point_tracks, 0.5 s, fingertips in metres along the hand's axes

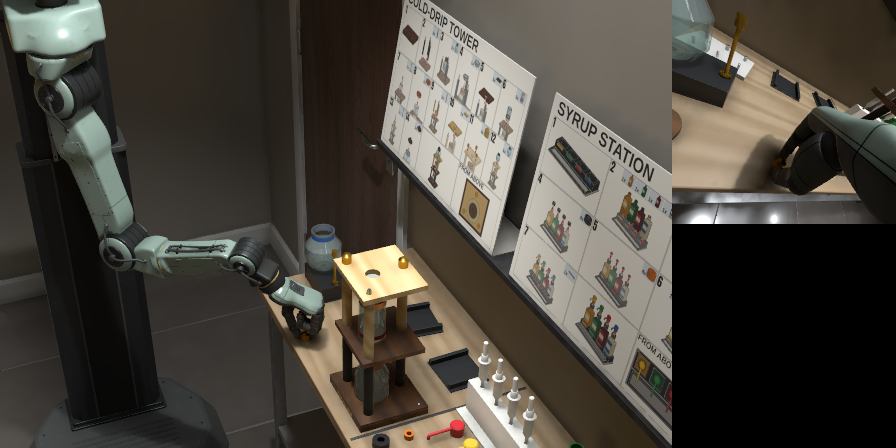R -74 258 2385, 1 85 53, 100 1 -4, 5, tips 19 39 149, 21 74 150, 8 53 80, -13 50 72. Base. Camera 1520, -1 -84 -54
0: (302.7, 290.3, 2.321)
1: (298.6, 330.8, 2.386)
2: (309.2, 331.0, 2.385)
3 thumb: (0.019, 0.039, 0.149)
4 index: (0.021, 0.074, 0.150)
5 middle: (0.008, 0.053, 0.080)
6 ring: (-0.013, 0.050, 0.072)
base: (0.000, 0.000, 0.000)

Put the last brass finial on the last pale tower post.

0: (299.6, 276.2, 2.261)
1: (296.7, 318.1, 2.326)
2: (305.3, 318.3, 2.325)
3 thumb: (0.021, 0.049, 0.146)
4 index: (0.022, 0.065, 0.148)
5 middle: (0.009, 0.054, 0.076)
6 ring: (-0.013, 0.051, 0.068)
